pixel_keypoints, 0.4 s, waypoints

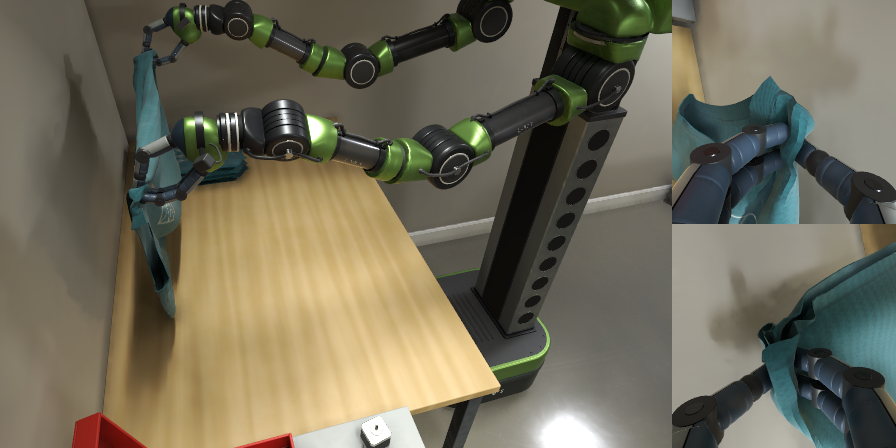R -459 -415 1170, -78 62 11, 61 70 38, 2, tips 0 -10 144, 12 9 147, -12 9 146. L -295 -52 741, -77 63 11, -59 -63 -50, 0, tips 0 12 145, 12 -4 147, -12 -5 146. Base. Camera 1716, 1 -77 -64

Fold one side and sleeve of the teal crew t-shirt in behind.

R354202504317246505321253503t500530481i500471483m500474486 L375376506313443506323456506t500466478i500527484m500527484 B500500500
